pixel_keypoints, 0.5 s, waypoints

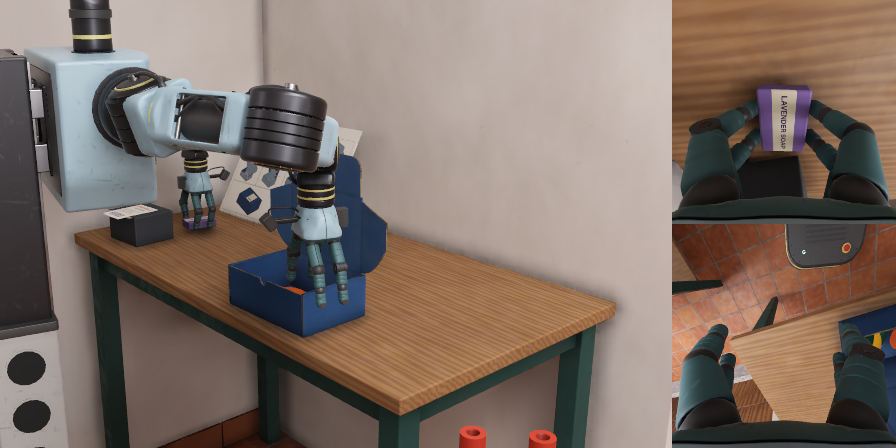R -32 97 1323, 0 96 27, -40 -25 88, 112, tips 19 -66 131, 19 66 131, -19 66 131, -19 -66 131. L -356 -8 2124, 0 96 28, 54 24 -81, 44, tips 19 30 131, 19 -31 131, -19 -31 131, -19 30 131. Base. Camera 611, 0 -96 -28

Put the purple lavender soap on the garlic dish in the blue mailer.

R479481500 L360388486365460489358454484t500487497i500521495m500521495r500481495 B500500500
